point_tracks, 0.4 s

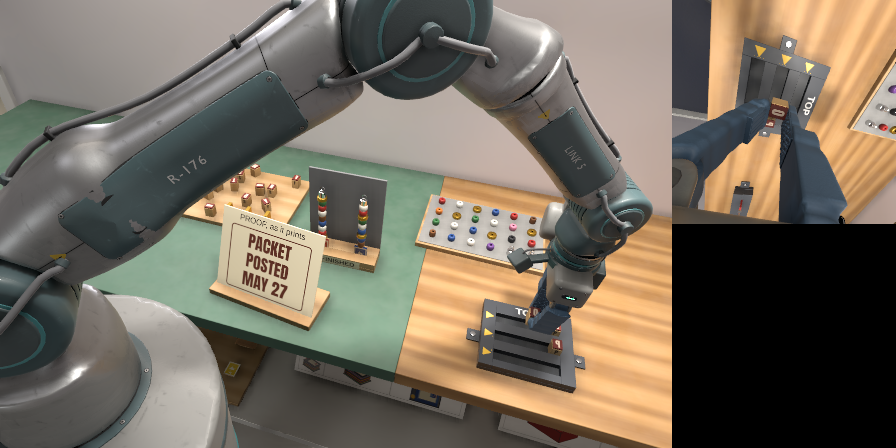R 327 139 759, 0 67 74, 31 -70 64, 19. Base. Camera 686, 2 -76 -65
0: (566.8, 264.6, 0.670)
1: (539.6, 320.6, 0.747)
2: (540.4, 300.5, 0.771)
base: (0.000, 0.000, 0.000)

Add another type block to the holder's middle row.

0: (566.5, 282.3, 0.689)
1: (541.4, 334.2, 0.767)
2: (542.1, 315.6, 0.790)
